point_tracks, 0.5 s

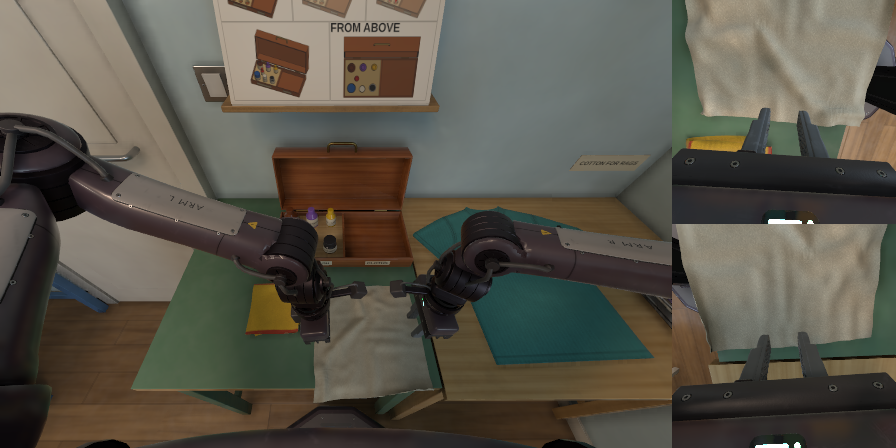R 175 222 558, -14 67 73, -4 -74 67, 30. L -25 227 554, 14 66 74, 4 74 -67, 30. Base. Head 0 48. Camera 1433, 0 -67 -75
0: (437.4, 298.8, 0.470)
1: (416.8, 334.6, 0.541)
2: (411.3, 311.7, 0.575)
10: (312.4, 303.3, 0.465)
11: (323.8, 338.0, 0.537)
12: (323.5, 314.9, 0.571)
base: (0.000, 0.000, 0.000)
head: (0.000, 0.838)

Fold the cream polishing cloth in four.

0: (432.2, 307.2, 0.503)
1: (413.6, 340.0, 0.575)
2: (408.3, 318.0, 0.608)
10: (316.1, 312.2, 0.497)
11: (326.4, 343.7, 0.570)
12: (326.0, 321.5, 0.603)
